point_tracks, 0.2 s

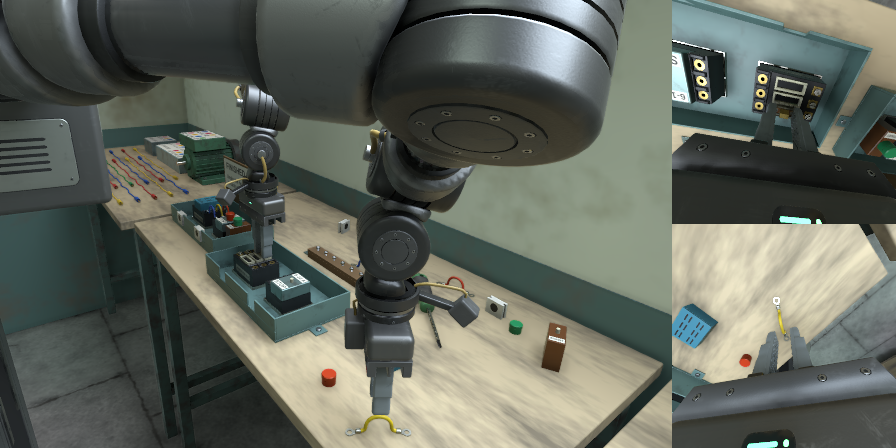R 53 207 543, -2 93 36, 1 36 -93, 18. L -151 52 927, -3 93 37, -59 -32 75, 22. Camera 1272, 2 -93 -36
0: (384.9, 308.8, 0.500)
1: (377.3, 383.6, 0.561)
2: (380.4, 406.4, 0.525)
10: (259.9, 192.6, 0.882)
11: (257.3, 244.5, 0.942)
12: (266.7, 251.7, 0.911)

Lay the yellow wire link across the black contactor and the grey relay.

0: (384.6, 312.4, 0.503)
1: (377.1, 386.4, 0.565)
2: (380.3, 409.2, 0.529)
10: (259.8, 190.3, 0.881)
11: (257.2, 242.4, 0.942)
12: (266.7, 249.6, 0.910)
